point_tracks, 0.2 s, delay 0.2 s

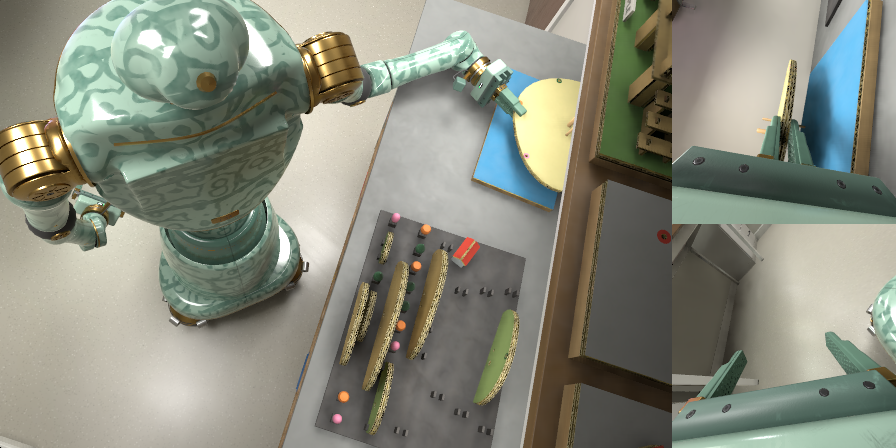R -664 -101 1517, -17 -61 77, 81 36 47, 110. L 427 -260 1242, 61 76 -21, -11 34 93, 11. Base. Camera 1945, 11 -34 -93
0: (95.5, 212.7, 1.424)
1: (79.5, 178.6, 1.487)
2: (125.4, 196.5, 1.547)
10: (483.2, 75.7, 1.267)
11: (514.6, 115.5, 1.257)
12: (520.3, 108.3, 1.227)
base: (0.000, 0.000, 0.000)

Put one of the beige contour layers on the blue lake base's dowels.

0: (95.4, 212.7, 1.424)
1: (79.4, 178.6, 1.487)
2: (125.4, 196.5, 1.547)
10: (481.5, 78.6, 1.279)
11: (512.6, 118.0, 1.269)
12: (517.8, 111.6, 1.242)
